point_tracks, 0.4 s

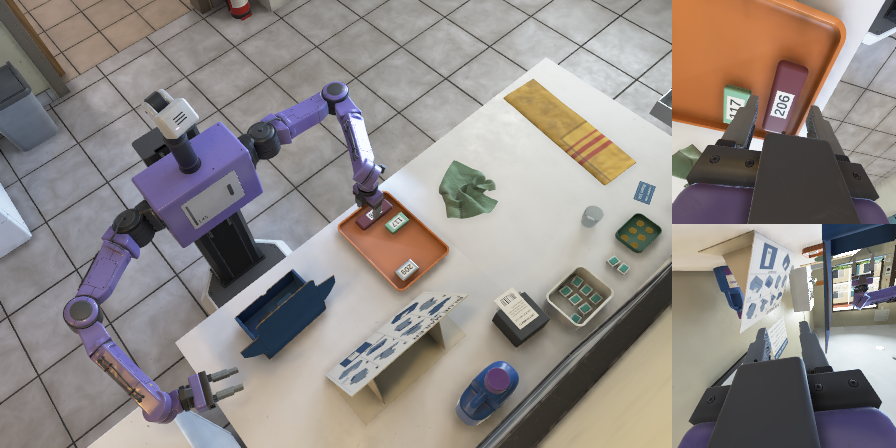R -276 431 1455, 92 -28 27, -38 -79 48, 39. L 112 -53 1797, 8 49 87, -72 -58 39, 64. Base. Camera 1637, -8 -49 -87
0: (192.6, 394.3, 1.423)
1: (238.7, 388.4, 1.441)
2: (232.5, 368.5, 1.469)
10: (366.8, 188.5, 1.693)
11: (358.8, 200.8, 1.814)
12: (376.9, 214.7, 1.781)
base: (0.000, 0.000, 0.000)

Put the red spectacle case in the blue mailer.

0: (192.6, 394.4, 1.423)
1: (238.7, 388.5, 1.441)
2: (232.5, 368.6, 1.469)
10: (371.3, 184.4, 1.706)
11: (364.0, 196.0, 1.828)
12: (380.6, 211.0, 1.793)
